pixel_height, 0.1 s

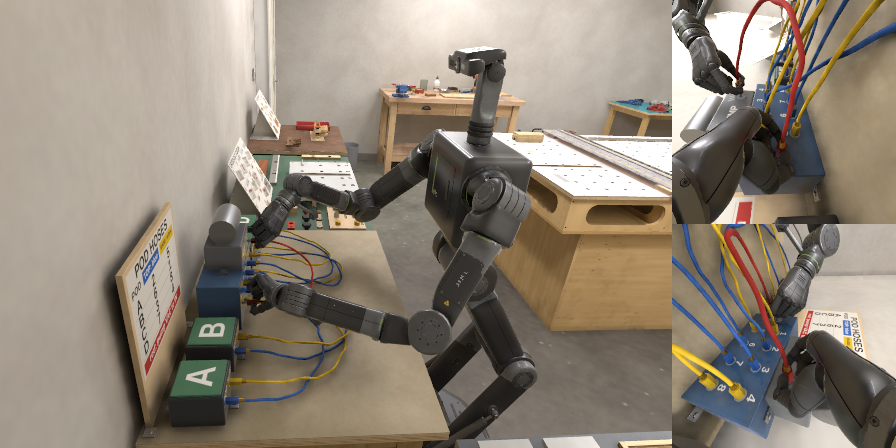R -214 621 1137, -73 68 -8, 12 2 -99, 2, tips 18 35 105, 18 58 108, 6 45 62, -10 44 55, -22 42 50. L -200 718 974, -75 65 13, 5 25 -97, 3, tips 18 -34 106, 19 -58 107, 6 -45 63, -10 -44 56, -22 -42 51. Base. Camera 784, 2 43 90, 100 -5 0

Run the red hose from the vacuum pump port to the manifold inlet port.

R252240170498501516498t503521485i505479484m500501499r500500500l500500500 L248302071498495516497t502477486i504521483m500500500r500500499l500500500
